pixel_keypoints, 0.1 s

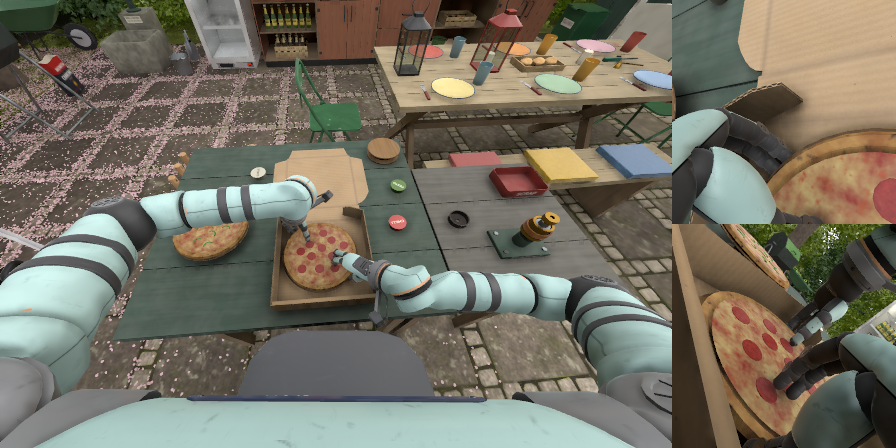R 21 119 575, -24 35 91, -71 -70 8, 43, tips 13 12 104, 18 67 105, 3 70 105. L -100 29 636, 25 70 67, 71 34 -62, 44, tips 12 -12 104, 18 -68 106, 3 -68 105. Base. Camera 568, 0 -56 -83

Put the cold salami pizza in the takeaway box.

R523554495521588492495549499t500479499i500510501m500509500 L447462492474522477453502511t501520500i499476498m500476498 B500500500
